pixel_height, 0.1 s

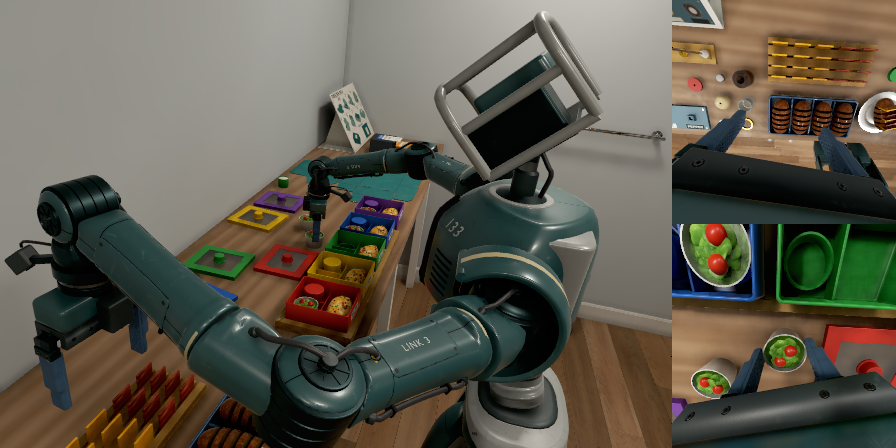R -9 680 1396, -1 100 0, 0 0 -100, 57. L -248 435 484, 0 100 0, 44 0 90, 102. Base. Camera 714, 3 42 91, 100 -8 0

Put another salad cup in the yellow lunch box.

R316227052500497500496 L102367279 B500500500
